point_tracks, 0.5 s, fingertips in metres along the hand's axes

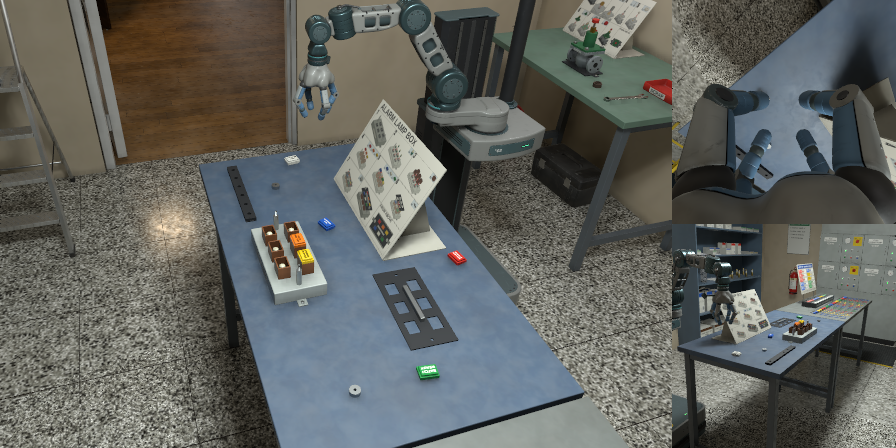R -65 -366 1923, -4 80 60, 46 55 -70, 56, tips 0 -37 157, 38 0 158, 0 37 157, -38 0 158. Base. Camera 1045, 3 -80 -60
0: (315.8, 73.8, 1.851)
1: (309.8, 104.4, 1.949)
2: (320.1, 114.1, 1.896)
3 thumb: (0.000, -0.037, 0.157)
4 index: (0.038, 0.000, 0.158)
5 middle: (0.000, 0.037, 0.157)
6 ring: (-0.038, 0.000, 0.158)
base: (0.000, 0.000, 0.000)

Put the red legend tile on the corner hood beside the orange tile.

0: (343.8, 49.0, 1.782)
1: (336.5, 82.0, 1.881)
2: (348.2, 91.4, 1.828)
